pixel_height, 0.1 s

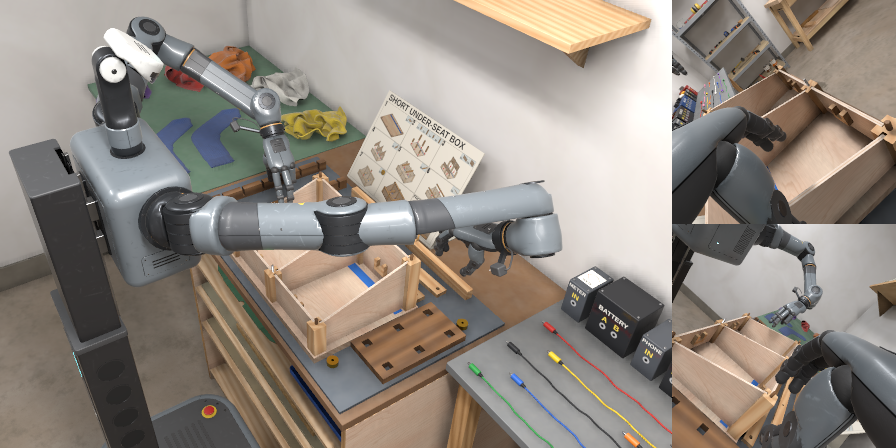R 247 895 1008, -20 95 24, -64 -31 70, 46, tips 17 16 123, 26 78 125, 6 78 125, -13 40 66. L -145 1008 1409, 4 100 -4, -39 5 92, 96, tips 17 12 122, 29 -106 123, 6 -107 125, -13 -40 69. Base. Camera 1196, 0 62 78, 100 -1 0

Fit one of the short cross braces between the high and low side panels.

R453258301500500500499t500500500i500500500m500499500r500500500 Lt500500500i500500500m500500500r500500497 B500500500
